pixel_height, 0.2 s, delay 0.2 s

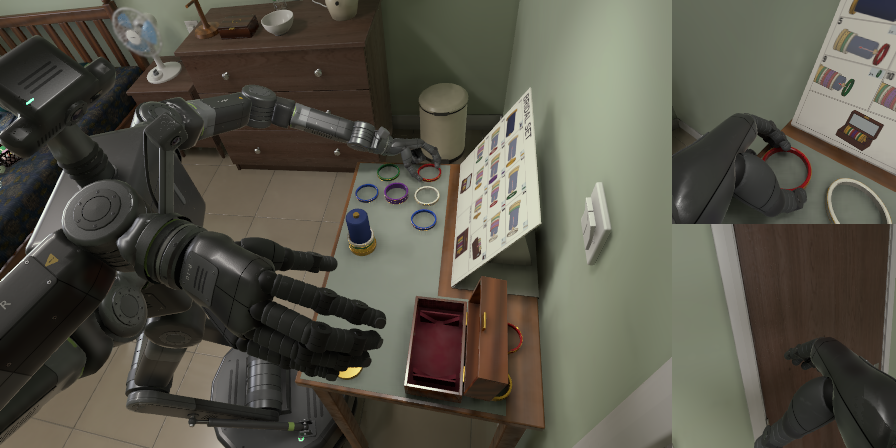R -52 321 191, 83 56 9, 38 -43 -82, 96, tips 15 -12 123, 21 106 124, 4 106 125, -13 107 122, -28 104 102. L 109 899 913, 46 71 -53, -81 8 -58, 56, tips 17 -12 125, 23 -76 125, 6 -89 125, -9 -40 63, -21 -40 57. Camera 915, -14 76 63, 98 18 0

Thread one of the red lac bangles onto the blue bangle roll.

R344289593 L426165036500500500502t497502500i500492501m500504500r499500495l500500497
